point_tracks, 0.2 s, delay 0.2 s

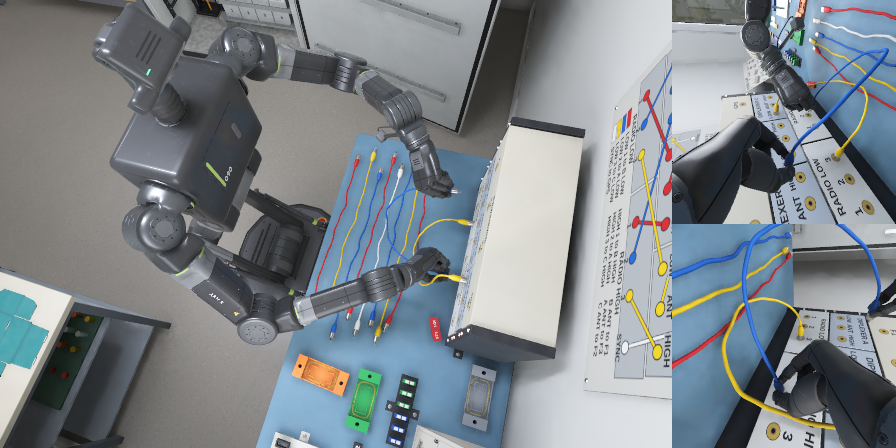R 281 128 1061, 79 43 43, 33 -90 28, 3, tips 14 34 124, 16 58 126, 7 45 64, -10 43 57, -22 41 52. L 271 -84 989, 81 38 45, 27 -92 29, 2, tips 14 -35 124, 16 -59 126, 6 -45 64, -10 -43 57, -22 -42 52. Base. Camera 1150, -12 -34 -93
0: (410.2, 254.2, 1.009)
1: (442.1, 276.4, 1.058)
2: (444.3, 268.3, 1.064)
3: (0.014, 0.034, 0.124)
4: (0.016, 0.058, 0.126)
5: (0.007, 0.045, 0.064)
6: (-0.010, 0.043, 0.057)
7: (-0.022, 0.041, 0.052)
10: (410.7, 166.4, 0.936)
11: (447.5, 184.2, 0.993)
12: (445.8, 192.4, 0.986)
13: (0.014, -0.035, 0.124)
14: (0.016, -0.059, 0.126)
15: (0.006, -0.045, 0.064)
16: (-0.010, -0.043, 0.057)
17: (-0.022, -0.042, 0.052)
base: (0.000, 0.000, 0.000)

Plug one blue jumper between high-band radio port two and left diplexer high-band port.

0: (414.6, 254.0, 1.007)
1: (446.2, 276.3, 1.056)
2: (448.2, 269.1, 1.061)
3: (0.016, 0.043, 0.122)
4: (0.017, 0.049, 0.123)
7: (-0.021, 0.041, 0.052)
10: (410.7, 166.4, 0.935)
11: (447.4, 184.6, 0.992)
12: (445.9, 192.0, 0.986)
13: (0.016, -0.044, 0.122)
14: (0.017, -0.050, 0.124)
